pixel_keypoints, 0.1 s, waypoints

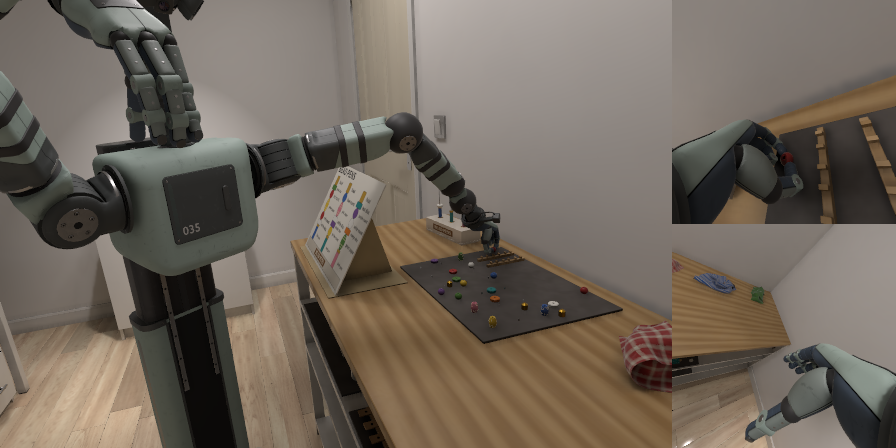R -146 -78 366, 9 95 28, 70 14 -70, 81, tips 13 -10 103, 18 89 104, 3 90 105, -11 90 102. L 451 80 1264, 23 96 16, -65 28 -71, 6, tips 14 -26 91, 15 -53 92, 5 -36 62, -8 -34 55. Base. Camera 482, -9 -95 -28

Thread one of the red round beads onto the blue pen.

R291129499300360499351359499 L648480500654541502657539498t500499500i501506500m499500500r500500500 B500500500
